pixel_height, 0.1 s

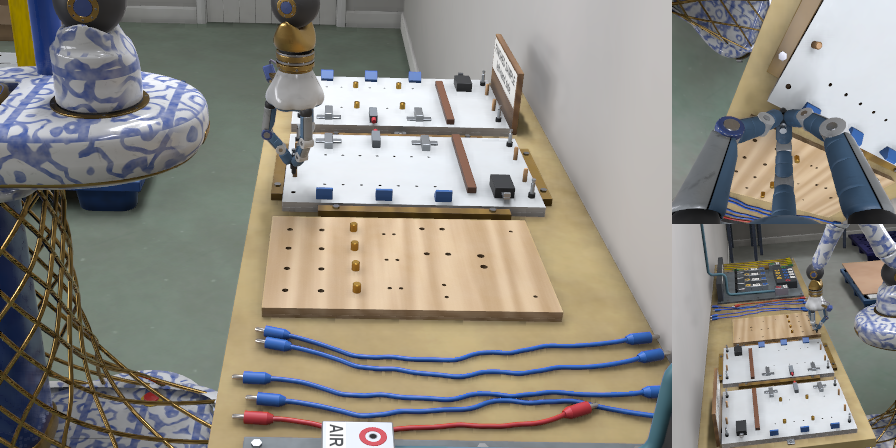R -54 590 1354, 0 100 -1, 100 0 0, 1, tips 0 -10 146, 8 4 146, -6 4 146. Base. Camera 681, 1 47 88, 100 -2 0

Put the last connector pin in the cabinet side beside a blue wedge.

R292161074501500500499t500510495i489491492m512493492 B500500500
